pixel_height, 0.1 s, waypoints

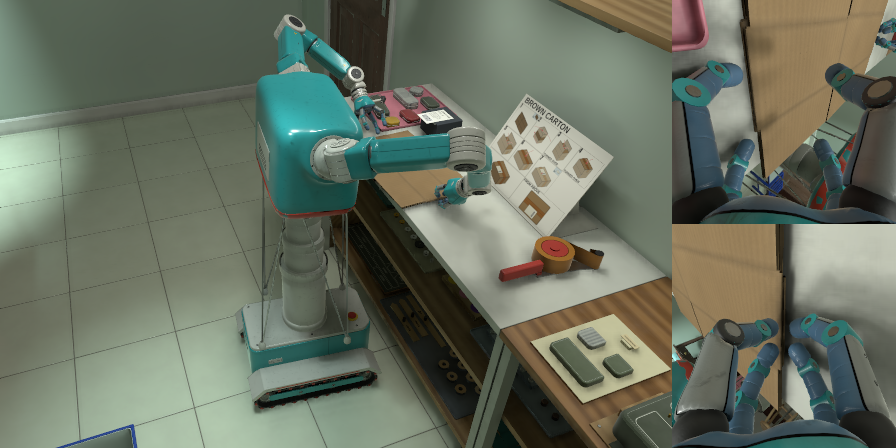R 367 1088 1543, -30 72 62, -41 49 -77, 17, tips 0 -16 123, 16 0 123, 0 15 123, -16 0 123. L 159 1071 1951, 34 63 -70, 83 -55 -9, 86, tips 0 50 123, 50 0 123, 0 -50 123, -50 0 123. Base. Camera 1112, 1 61 79, 100 -2 0

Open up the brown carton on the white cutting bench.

R442197024500500500501t500500499i500500500m500500501r499500500 L371128042501500500501t500500500i500500500m500500500r500500500 B500500500
